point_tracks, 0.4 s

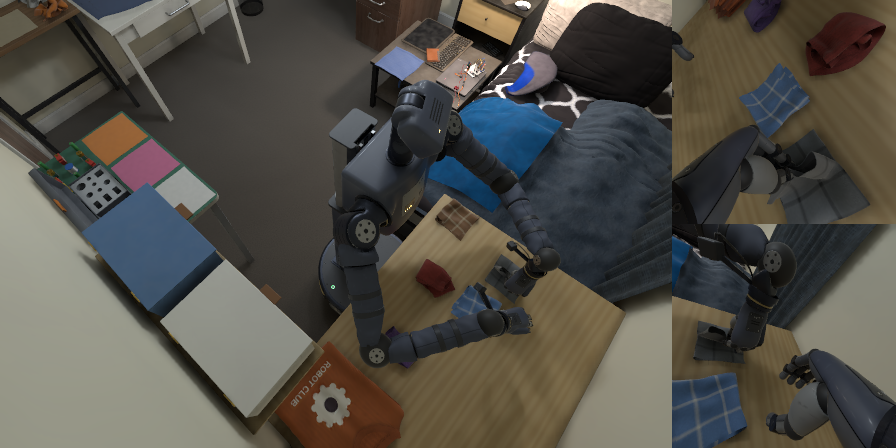R 540 304 1128, 17 40 90, 96 -25 -7, 50, tips 15 14 125, 21 79 126, 4 80 125, -13 80 121, -27 82 110. L 636 206 1297, 29 10 95, 57 -82 -9, 0, tips 15 -43 124, 23 -52 126, 2 -48 126, -12 -47 122, -28 -49 109. Base. Camera 1310, -3 -44 -90
0: (516.4, 312.2, 1.020)
1: (494.4, 321.6, 1.130)
2: (516.5, 316.4, 1.126)
3: (0.015, 0.014, 0.125)
4: (0.021, 0.079, 0.126)
5: (0.004, 0.080, 0.125)
6: (-0.013, 0.080, 0.121)
7: (-0.027, 0.082, 0.110)
10: (515.8, 281.4, 1.183)
11: (511.1, 277.2, 1.296)
12: (507.8, 281.7, 1.298)
13: (0.015, -0.043, 0.124)
14: (0.023, -0.052, 0.126)
15: (0.002, -0.048, 0.126)
16: (-0.012, -0.047, 0.122)
17: (-0.028, -0.049, 0.109)
base: (0.000, 0.000, 0.000)

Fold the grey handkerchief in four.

0: (516.4, 312.2, 1.020)
1: (494.3, 321.6, 1.130)
2: (516.6, 316.3, 1.126)
10: (512.7, 285.3, 1.188)
11: (509.4, 279.3, 1.300)
12: (506.1, 283.8, 1.303)
13: (0.020, -0.077, 0.106)
14: (0.018, -0.029, 0.115)
15: (0.005, -0.038, 0.120)
